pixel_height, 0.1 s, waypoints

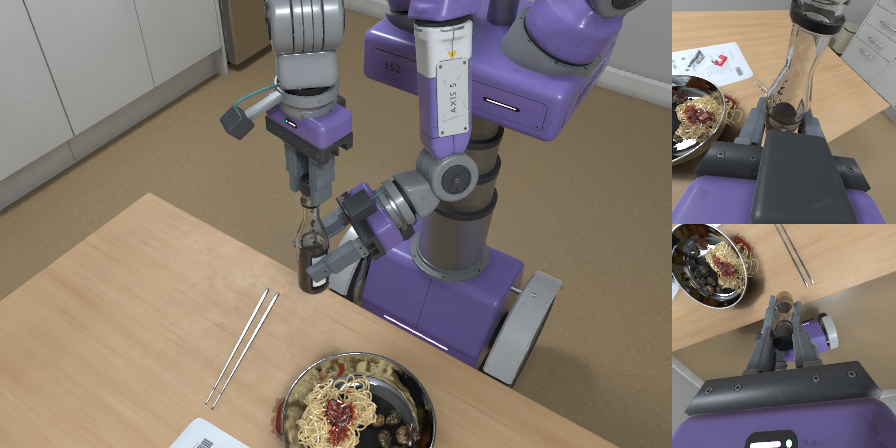R -31 495 564, 0 100 1, -71 0 70, 27. L -35 628 564, -84 42 -34, -38 0 93, 46. Camera 772, 0 71 71, 100 0 0

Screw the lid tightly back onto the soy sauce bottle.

R310191268500502500473 L310256145500500500490
